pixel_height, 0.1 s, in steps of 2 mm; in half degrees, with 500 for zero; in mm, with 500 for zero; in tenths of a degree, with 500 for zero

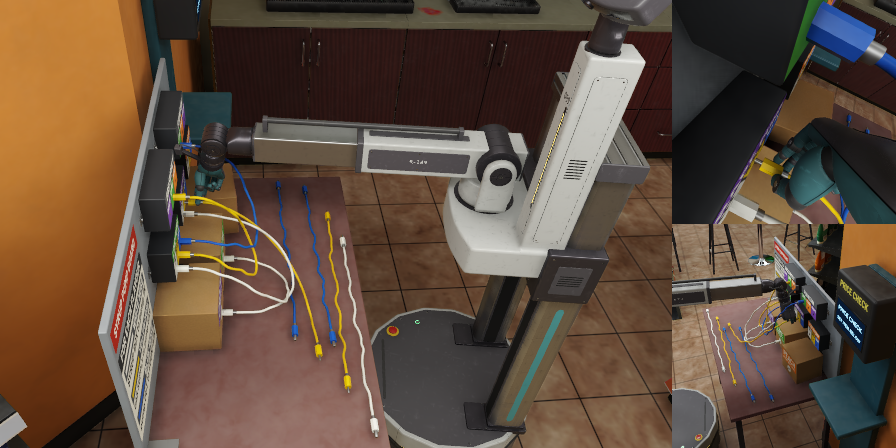R -323 1114 1328, -22 88 -41, -7 41 91, 10, tips 14 34 121, 24 60 122, 6 58 124, -8 28 64, -17 31 56. Base. Camera 2095, 4 66 75, 100 -6 0

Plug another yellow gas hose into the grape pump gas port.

R195199490500500501490t505527488i497486496m500484492r500501499l500500501 B500500500
